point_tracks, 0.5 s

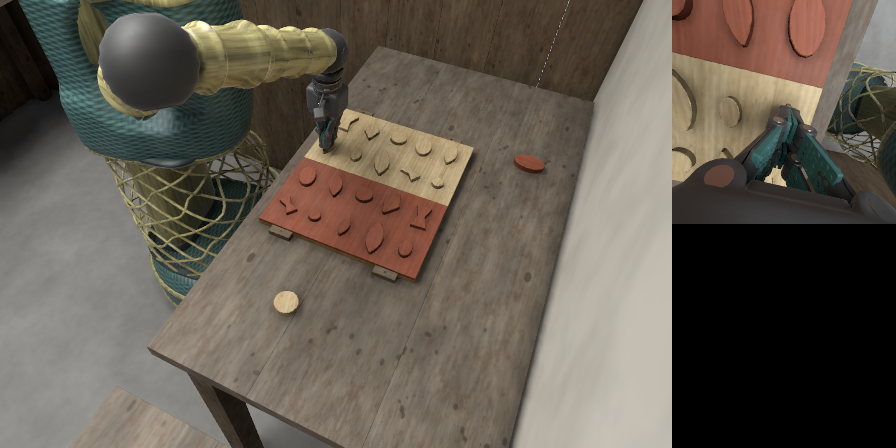R -18 -207 1191, 0 63 78, -87 -38 31, 0. Base. Camera 852, 0 -62 -78
0: (326.6, 95.2, 1.097)
1: (330.9, 138.0, 1.188)
2: (323.7, 135.3, 1.194)
base: (0.000, 0.000, 0.000)

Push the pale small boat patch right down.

0: (326.7, 99.2, 1.106)
1: (331.0, 141.4, 1.197)
2: (323.8, 138.6, 1.203)
